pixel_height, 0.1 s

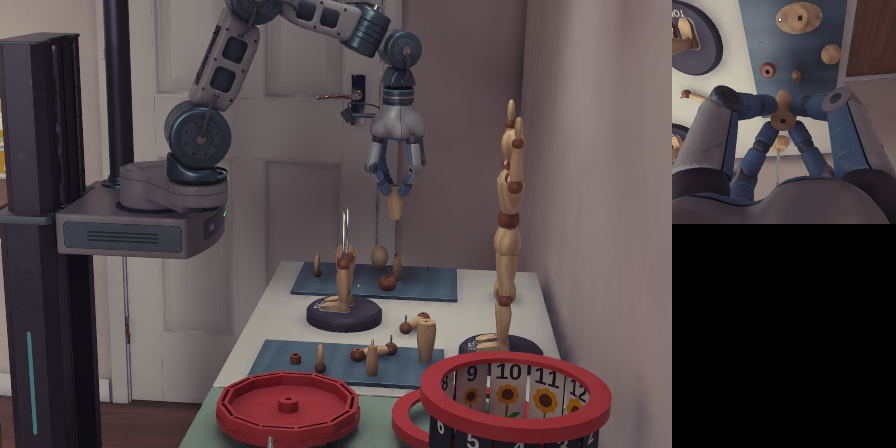R 122 424 1911, 1 100 0, 83 -1 56, 24, tips 0 -23 157, 22 0 157, 0 20 157, -21 0 157. Base. Camera 631, 0 25 97, 100 -1 0

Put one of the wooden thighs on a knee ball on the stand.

R383176232500500501485t500507497i489500495m500490495r511500495 B500500500
